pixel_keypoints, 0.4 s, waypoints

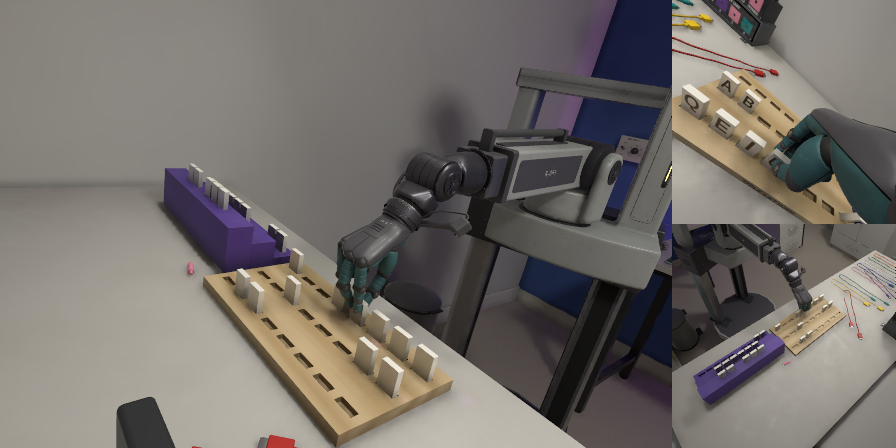R 38 120 674, -20 93 31, -78 4 -63, 5, tips 15 38 121, 23 59 122, 6 57 123, -9 30 75, -17 31 66. Base. Camera 1200, 17 -93 -33

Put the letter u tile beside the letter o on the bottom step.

R544489492530597489521600493t501516494i499494498m499490495r500498494l501499493 B500500500
